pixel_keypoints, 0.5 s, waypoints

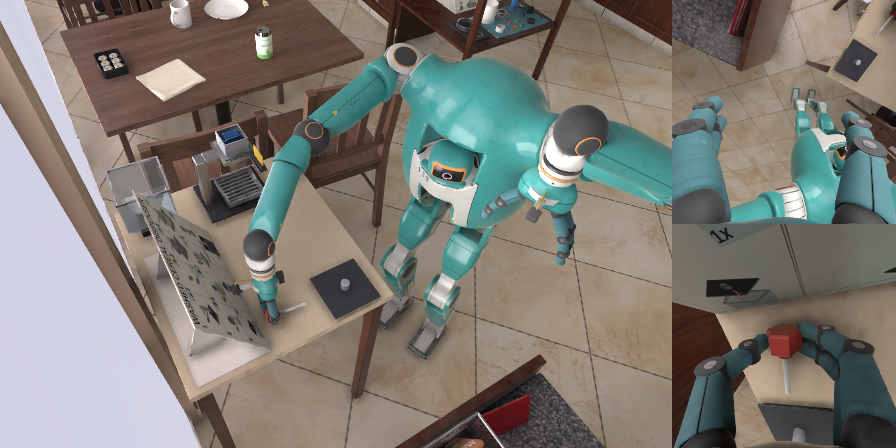R -166 229 1272, 4 77 64, -35 -59 73, 31, tips 0 -24 145, 12 24 146, -12 24 146. L 336 15 883, -4 63 78, -79 -50 36, 126, tips 0 75 145, 12 -74 147, -12 -74 147. Base. Camera 1167, 4 -62 -78

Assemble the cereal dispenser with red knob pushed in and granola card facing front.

R432553491440612494438597487t500515495i500488497m500488497 L711442500
